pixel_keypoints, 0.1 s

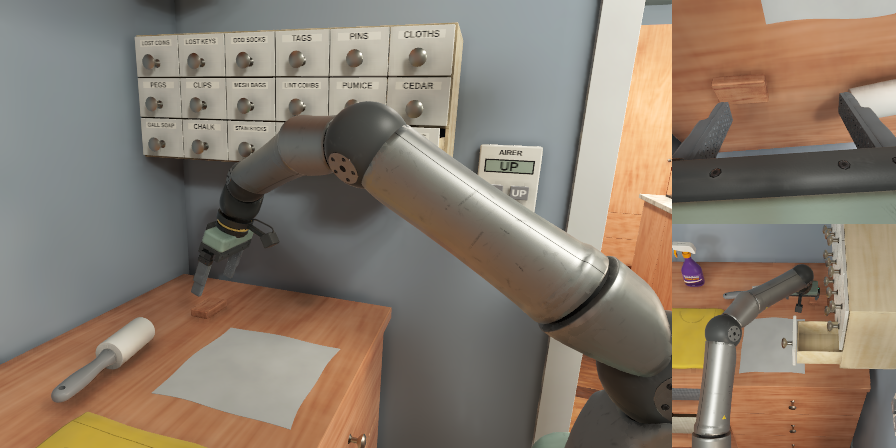R -247 113 884, -37 86 34, -34 21 -92, 97. Camera 433, 3 -97 -23

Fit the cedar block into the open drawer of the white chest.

R399517554396574549364601556
